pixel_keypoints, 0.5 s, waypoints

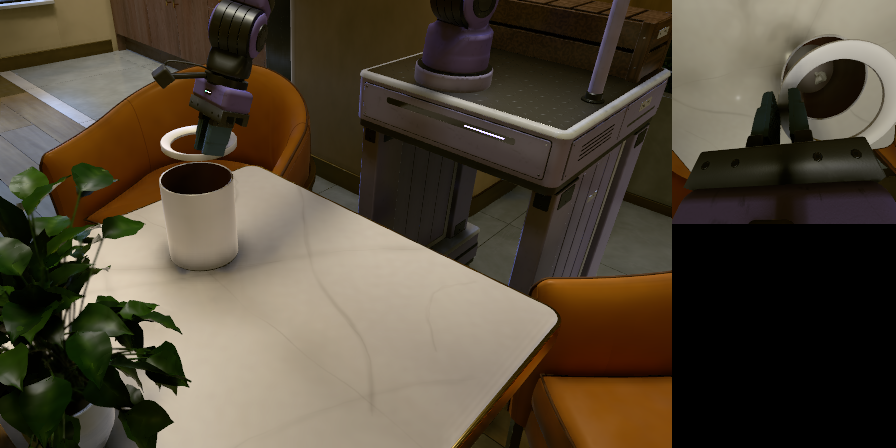R -207 -129 914, -30 91 29, -67 -42 61, 13. Camera 1378, 4 -85 -53

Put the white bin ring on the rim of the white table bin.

R389288502375397506368391497
